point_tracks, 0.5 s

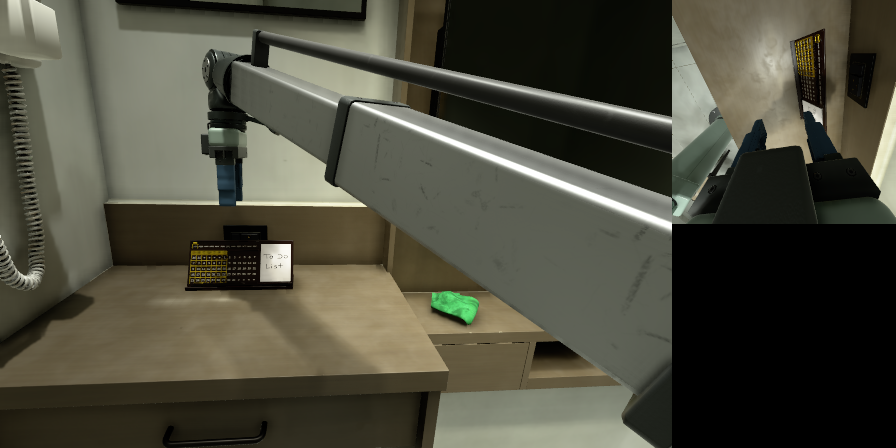R -198 -51 617, -3 98 22, -10 -22 97, 55. Camera 1172, 3 -96 -26
0: (227.9, 130.5, 0.591)
1: (226.0, 199.0, 0.580)
2: (234.5, 193.6, 0.653)

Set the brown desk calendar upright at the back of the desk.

done
